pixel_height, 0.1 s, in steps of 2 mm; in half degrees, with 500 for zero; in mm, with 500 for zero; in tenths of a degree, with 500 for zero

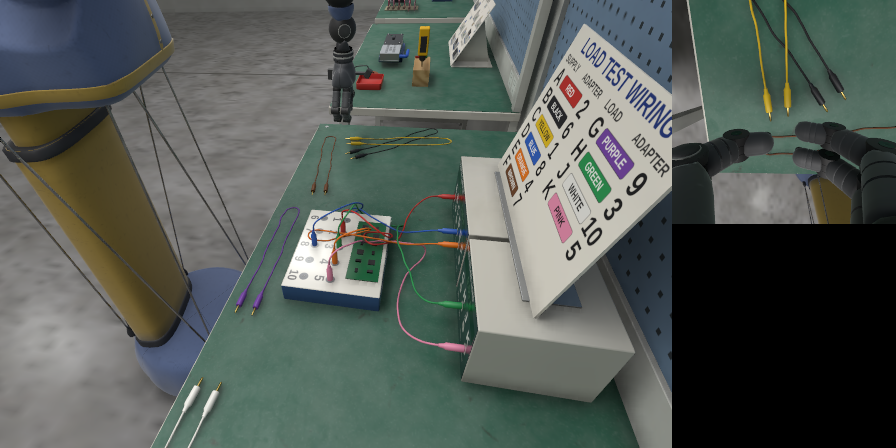R 5 520 1146, 0 100 0, -24 0 -97, 20, tips 0 -22 159, 15 20 160, -15 20 160. Base. Camera 1416, -3 65 76, 100 5 0

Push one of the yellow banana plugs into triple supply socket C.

R349121438495492503501t500500500i500500500m500500500 B500500500
